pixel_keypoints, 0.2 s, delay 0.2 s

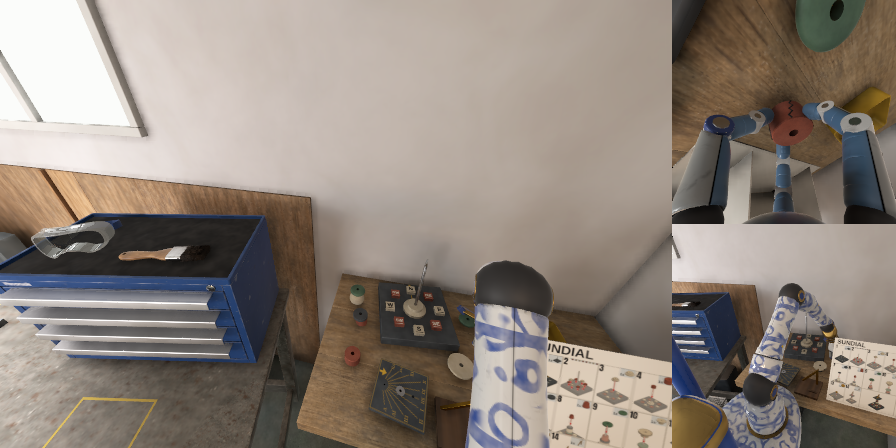R 503 387 758, 39 76 52, 91 -40 -10, 42, tips 0 -22 146, 28 16 146, -29 15 146. Base. Camera 771, 0 -85 -53

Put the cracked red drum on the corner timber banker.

R654652512646686510661679514t500516493i476487489m525488489 B500500500
